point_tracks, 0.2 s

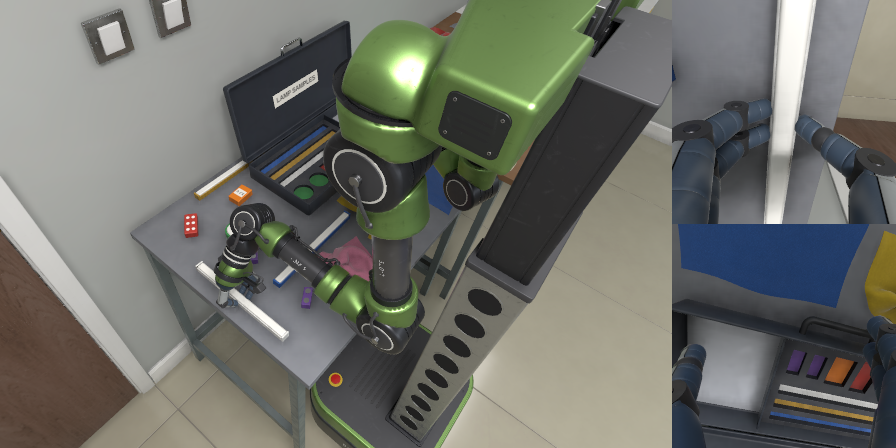R 182 -308 1315, -5 64 77, -31 72 -62, 126, tips 0 -75 146, 12 74 147, -12 74 147. L -231 176 1059, -6 63 77, -63 58 -52, 17, tips 0 17 145, 12 -17 146, -12 -17 147. Base. Camera 1761, 5 -63 -77
0: (402.8, 84.4, 1.223)
1: (401.3, 106.1, 1.360)
2: (390.2, 134.4, 1.270)
3: (0.000, -0.075, 0.146)
4: (0.012, 0.074, 0.147)
5: (-0.012, 0.074, 0.147)
10: (232.6, 268.9, 0.966)
11: (232.8, 301.7, 1.049)
12: (244.3, 291.4, 1.069)
13: (0.000, 0.017, 0.145)
14: (0.012, -0.017, 0.146)
15: (-0.012, -0.017, 0.147)
base: (0.000, 0.000, 0.000)

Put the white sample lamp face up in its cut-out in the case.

10: (232.0, 265.2, 0.956)
11: (234.6, 296.6, 1.043)
12: (241.6, 290.3, 1.054)
13: (0.000, 0.003, 0.139)
14: (0.012, -0.006, 0.142)
15: (-0.012, -0.006, 0.142)
